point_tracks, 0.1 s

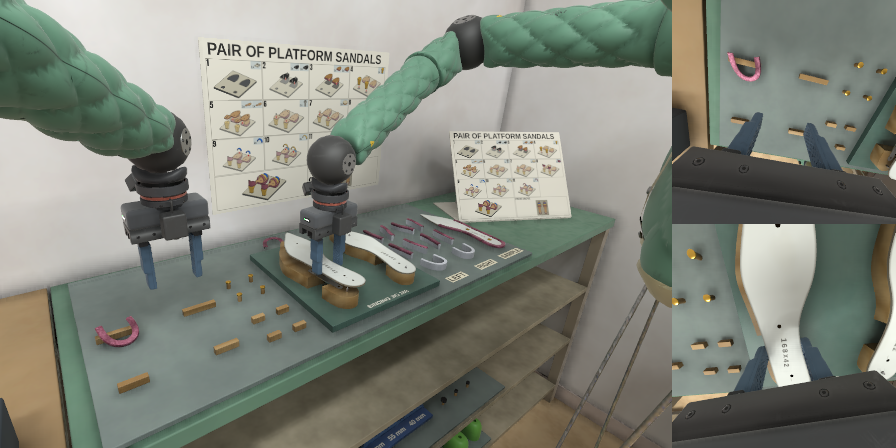R -16 78 773, -4 93 37, 71 -24 66, 46. L -254 78 609, -4 93 38, 80 -20 57, 58. Camera 441, 4 -93 -37
0: (328.8, 205.4, 0.729)
1: (314.4, 267.2, 0.752)
2: (338.5, 257.2, 0.795)
10: (164.0, 200.6, 0.564)
11: (198.6, 266.3, 0.632)
12: (147.2, 279.8, 0.587)

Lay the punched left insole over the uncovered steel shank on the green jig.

0: (324.1, 208.6, 0.723)
1: (311.1, 270.1, 0.749)
2: (332.6, 261.1, 0.787)
10: (164.2, 200.6, 0.564)
11: (198.8, 266.2, 0.632)
12: (147.4, 279.7, 0.587)
